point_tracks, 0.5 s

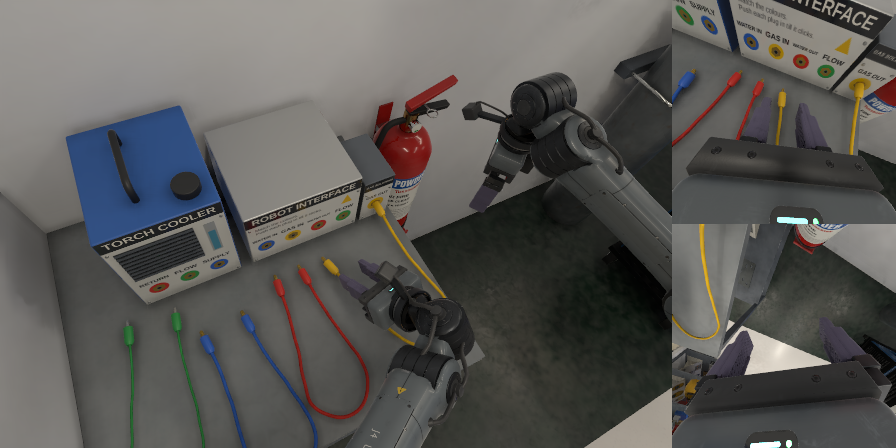R 287 -74 792, -9 52 85, 45 -74 50, 94. L 37 93 752, -57 -28 77, 76 -54 37, 36. Base. Camera 774, 6 -51 -86
0: (514.3, 140.8, 0.690)
1: (477.1, 205.5, 0.763)
2: (493.4, 164.1, 0.820)
10: (401.1, 302.3, 0.659)
11: (366.5, 265.4, 0.762)
12: (343.5, 283.4, 0.742)
base: (0.000, 0.000, 0.000)

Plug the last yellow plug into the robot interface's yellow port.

0: (514.6, 140.6, 0.690)
1: (477.3, 205.3, 0.763)
2: (493.6, 164.0, 0.820)
10: (375.0, 288.6, 0.726)
11: (345.0, 257.0, 0.829)
12: (323.8, 273.8, 0.807)
